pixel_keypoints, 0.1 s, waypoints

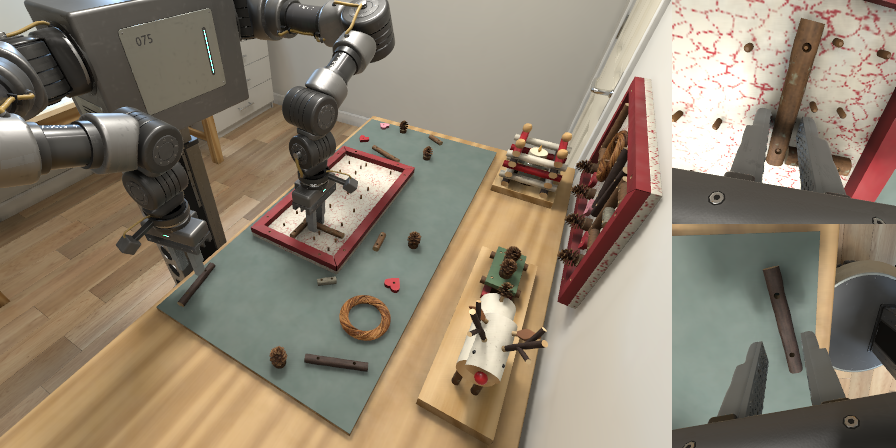R -292 84 728, 0 74 68, -94 -23 25, 29. L -48 -3 879, 0 74 68, -52 58 -63, 23. Base. Camera 630, 0 -74 -68

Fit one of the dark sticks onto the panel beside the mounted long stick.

R341513531368579528349570528 L477435496475501500483489494 B500500501
